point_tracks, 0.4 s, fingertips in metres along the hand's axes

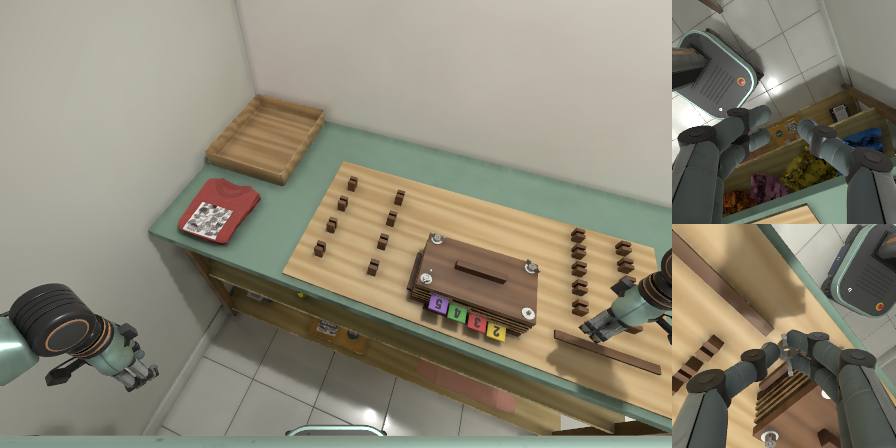R 532 214 678, -8 63 77, -87 33 -36, 6, tips 0 -12 145, 12 9 146, -12 12 147. L -362 259 617, 0 58 81, -61 -64 46, 23, tips 0 21 146, 12 -19 147, -12 -20 147. Base. Head 0 54. Camera 1641, 0 -58 -81
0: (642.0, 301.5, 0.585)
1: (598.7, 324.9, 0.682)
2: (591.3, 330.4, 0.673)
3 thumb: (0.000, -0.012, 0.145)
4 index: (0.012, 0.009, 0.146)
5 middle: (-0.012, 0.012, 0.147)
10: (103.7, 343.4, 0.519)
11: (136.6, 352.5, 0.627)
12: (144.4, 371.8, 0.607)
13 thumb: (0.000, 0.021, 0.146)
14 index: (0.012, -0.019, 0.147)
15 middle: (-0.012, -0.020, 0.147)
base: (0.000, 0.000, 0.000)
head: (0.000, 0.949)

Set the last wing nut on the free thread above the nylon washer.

0: (584.9, 278.7, 0.602)
1: (551.5, 302.5, 0.702)
2: (546.4, 307.9, 0.694)
3 thumb: (0.000, 0.000, 0.140)
4 index: (0.012, 0.002, 0.144)
5 middle: (-0.012, 0.000, 0.142)
10: (103.6, 343.5, 0.519)
11: (136.5, 352.5, 0.627)
12: (144.4, 371.9, 0.607)
